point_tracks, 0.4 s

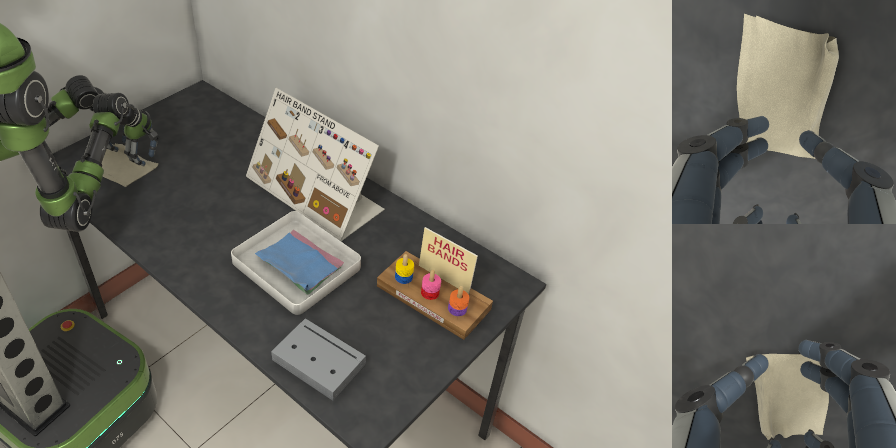R -587 -208 2166, 1 72 69, -58 56 -58, 29, tips 0 -24 146, 12 22 147, -12 23 147. L -686 -257 2217, 1 72 69, 58 -57 58, 29, tips 0 23 145, 12 -23 146, -12 -22 147. Base. Camera 2214, 0 -73 -69
0: (136.6, 123.4, 2.083)
1: (150.3, 151.4, 2.180)
2: (138.4, 159.5, 2.151)
3: (0.000, -0.024, 0.146)
4: (0.012, 0.022, 0.147)
5: (-0.012, 0.023, 0.147)
10: (108.6, 109.7, 2.134)
11: (123.2, 137.6, 2.231)
12: (111.5, 145.3, 2.203)
13: (0.000, 0.023, 0.145)
14: (0.012, -0.023, 0.146)
15: (-0.012, -0.022, 0.147)
base: (0.000, 0.000, 0.000)

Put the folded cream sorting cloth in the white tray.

0: (134.0, 116.2, 2.143)
1: (147.3, 143.8, 2.240)
2: (136.1, 151.4, 2.212)
3: (0.000, -0.023, 0.146)
5: (-0.012, 0.022, 0.147)
10: (107.2, 103.4, 2.194)
11: (121.3, 130.9, 2.291)
12: (110.2, 138.3, 2.262)
14: (0.012, -0.022, 0.146)
